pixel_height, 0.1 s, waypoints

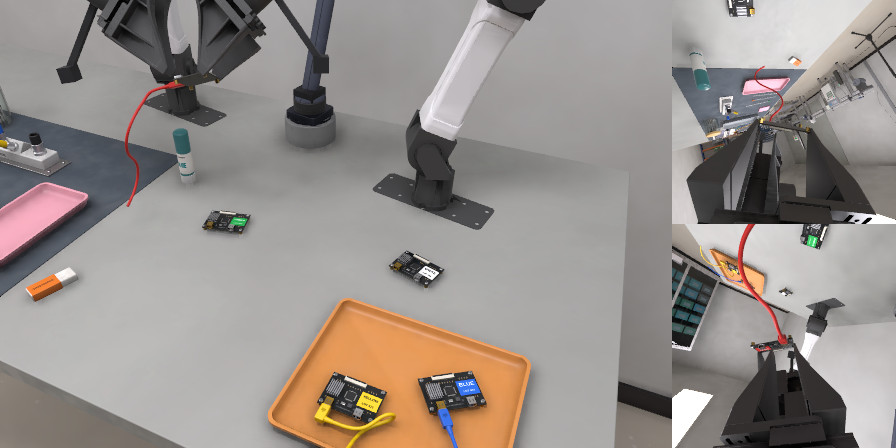R -237 290 733, 82 47 -33, 6 50 86, 26. L -162 284 709, -75 59 -29, -6 -50 -86, 64. Camera 531, 0 61 80, 100 0 0

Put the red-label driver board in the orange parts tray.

R134056253500500499499 L212082241504491496490
